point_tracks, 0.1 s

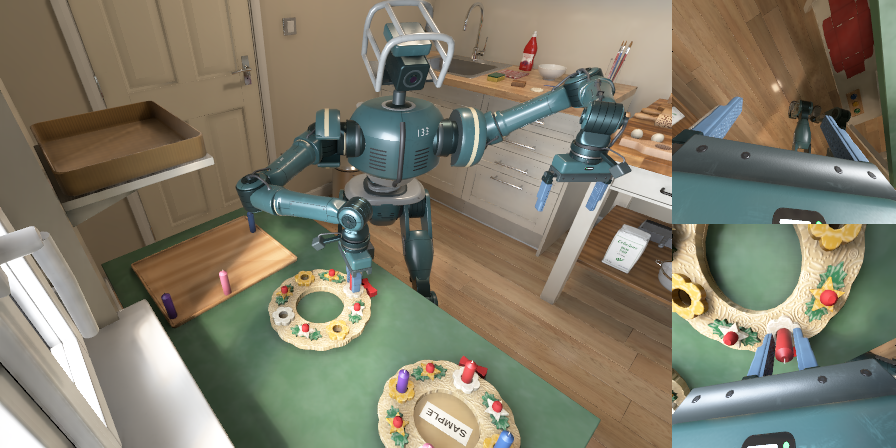R 44 147 927, 1 81 58, -29 -56 78, 27. L 539 -45 866, 1 82 58, -100 1 0, 110. Base. Camera 705, -1 -82 -58
0: (353.7, 244.4, 0.857)
1: (355.6, 288.0, 0.909)
2: (349.5, 275.4, 0.945)
10: (584.3, 156.9, 0.797)
11: (537.0, 204.1, 0.866)
12: (592.3, 203.6, 0.866)
base: (0.000, 0.000, 0.000)

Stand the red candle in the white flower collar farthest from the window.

0: (353.7, 244.4, 0.857)
1: (356.1, 289.0, 0.906)
2: (349.0, 274.4, 0.948)
